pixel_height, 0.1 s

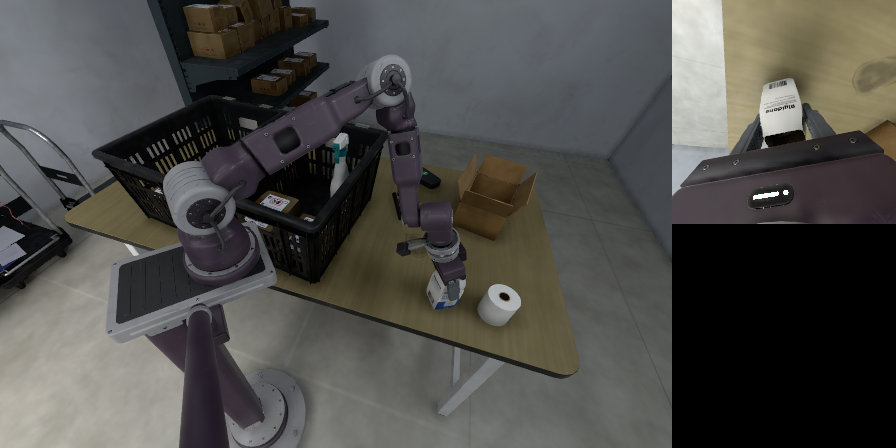R 277 607 409, 33 94 5, -16 0 99, 61. Camera 679, 0 70 72, 100 0 0

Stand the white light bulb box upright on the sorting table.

R446283071500500500523
